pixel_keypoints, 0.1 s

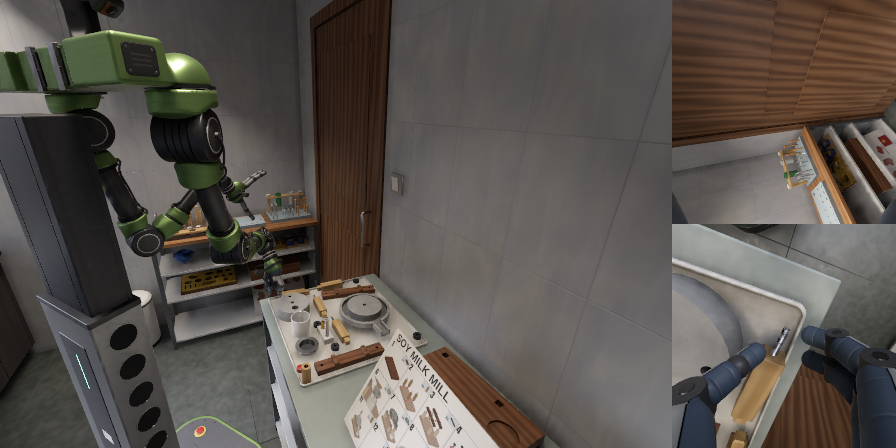R -261 284 1354, 2 93 37, -74 -24 63, 29, tips 0 -24 145, 12 23 147, -12 22 147. L -330 -123 1372, 68 6 73, -25 96 15, 126, tips 0 103 127, 12 -102 129, -12 -102 129. Base. Camera 805, -1 -93 -36

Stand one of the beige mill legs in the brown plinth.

R436557498446596501437587508t500495500i500505500m500505500 L399451500t500500500i500500500m500500500 B500500500
